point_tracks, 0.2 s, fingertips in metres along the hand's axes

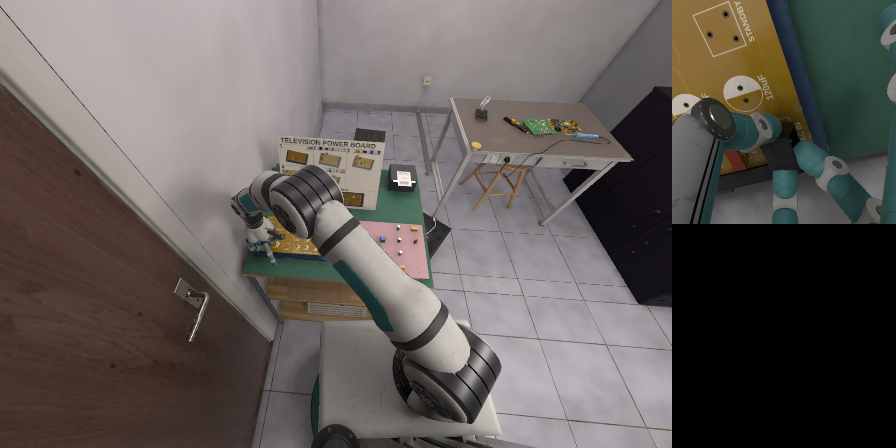R -274 78 974, -1 56 83, -97 18 -13, 20, tips 0 -17 144, 88 -29 145, 7 12 144, -12 19 146, -89 -30 145. Base. Camera 896, 0 -58 -82
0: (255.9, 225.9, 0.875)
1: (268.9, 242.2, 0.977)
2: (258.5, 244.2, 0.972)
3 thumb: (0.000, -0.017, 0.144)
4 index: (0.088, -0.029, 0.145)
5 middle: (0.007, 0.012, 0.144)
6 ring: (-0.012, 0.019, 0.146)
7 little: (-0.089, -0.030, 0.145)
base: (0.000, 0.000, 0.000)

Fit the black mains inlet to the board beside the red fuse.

0: (256.1, 226.3, 0.877)
1: (267.1, 242.9, 0.978)
2: (260.6, 244.2, 0.974)
3 thumb: (-0.002, -0.003, 0.136)
4 index: (0.088, -0.028, 0.146)
5 middle: (0.001, 0.015, 0.143)
6 ring: (0.007, -0.010, 0.120)
7 little: (-0.088, -0.029, 0.146)
